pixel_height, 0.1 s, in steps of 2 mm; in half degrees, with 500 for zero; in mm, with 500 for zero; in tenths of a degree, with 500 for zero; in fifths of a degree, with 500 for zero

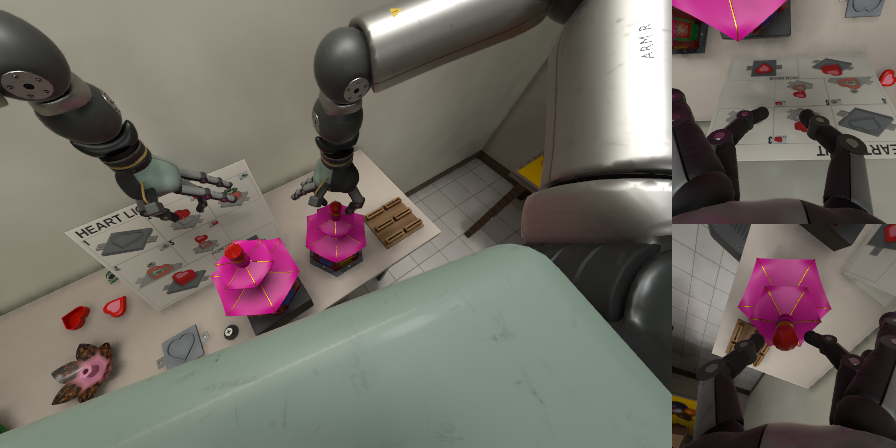R 1 449 311, -1 100 -1, -92 0 39, 46, tips 0 -33 145, 23 100 131, 0 31 146, -23 98 133. L -330 414 270, 1 100 0, -90 0 -44, 35, tips 0 27 145, 23 -103 129, 0 -26 147, -23 -102 129. Base. Head -20 60. Camera 1489, 0 87 50, 100 0 0

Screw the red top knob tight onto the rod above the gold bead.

R336197535500500500509t500494500i500503498m500506500r500503498 L185210537500500500499t500500500i500500500m500500500r500500500 B500500500
